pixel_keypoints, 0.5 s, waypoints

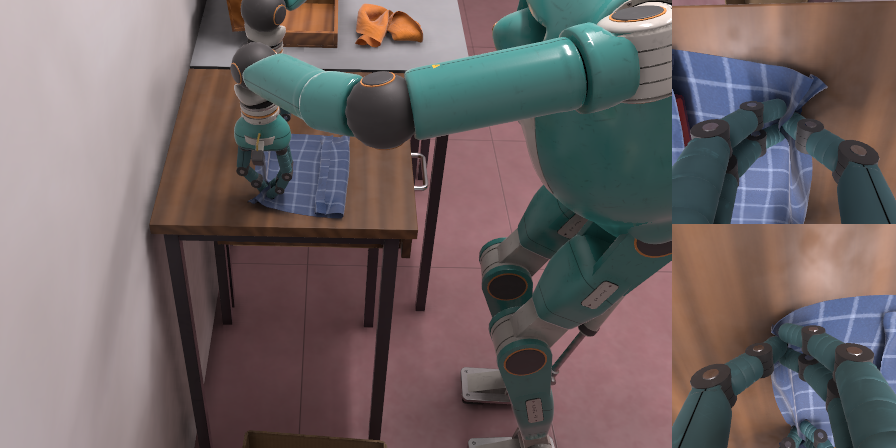R -120 -174 1506, -1 73 68, 100 6 -4, 0, tips 0 -6 146, 12 4 147, -12 2 147. L -115 -64 1413, 2 73 68, -100 -3 7, 0, tips 0 7 146, 12 -6 147, -12 -5 148. Base. Camera 1693, 2 -73 -68

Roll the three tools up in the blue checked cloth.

R430269500425354500439355500t500514493i500490495m500488494 L428354498427440498438440498t500487494i500511496m500513494 B500500500
